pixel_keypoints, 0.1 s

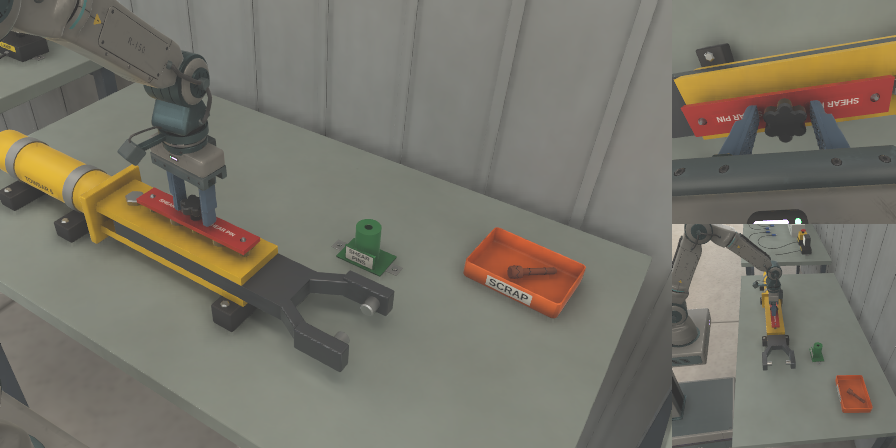R -219 -23 1002, -3 77 63, -80 -40 45, 53. Base. Camera 764, 3 -78 -63

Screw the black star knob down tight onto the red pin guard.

R350378501381480513337473488 B500500500
